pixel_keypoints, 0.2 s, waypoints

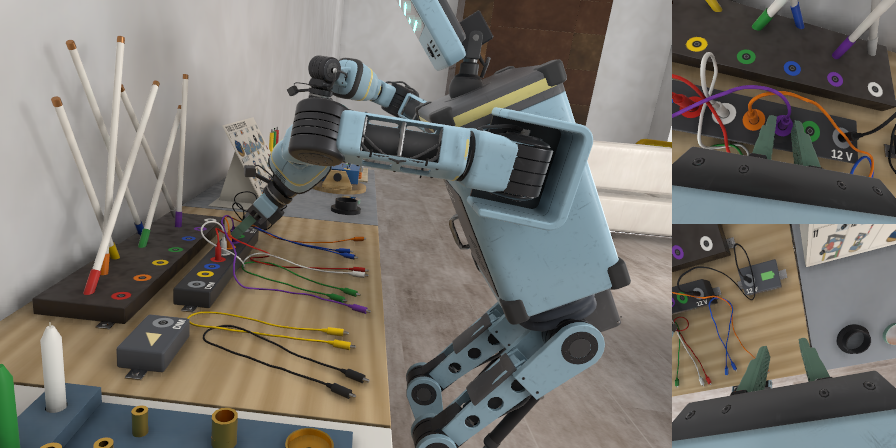R -70 -239 1446, -19 95 27, 6 -26 96, 42. L -235 19 1186, -72 65 23, 6 -27 96, 23. Base. Camera 421, 9 -96 -27

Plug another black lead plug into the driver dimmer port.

R482315500 L437456498
